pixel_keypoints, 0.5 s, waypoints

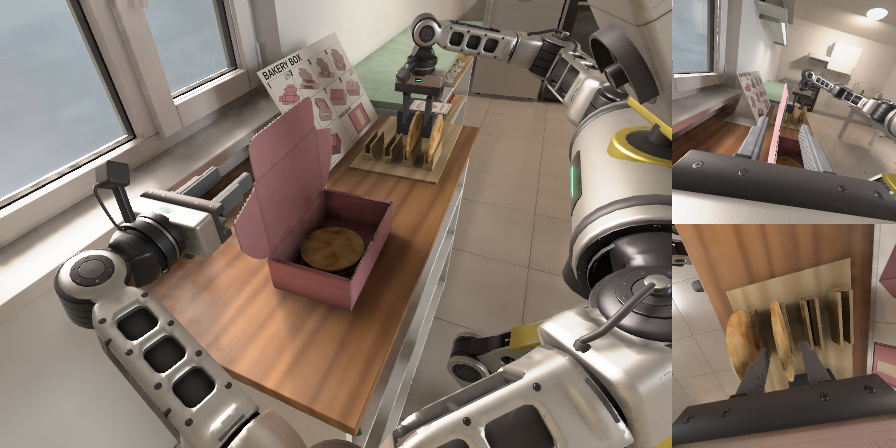R 207 -272 963, 4 77 63, -90 -25 35, 42. L -148 -60 508, 40 -59 70, 91 20 -35, 43. Base. Camera 525, -5 -78 -63

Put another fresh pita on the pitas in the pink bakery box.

R583272501583344508574342494 L329513499411439500373428500 B500500500
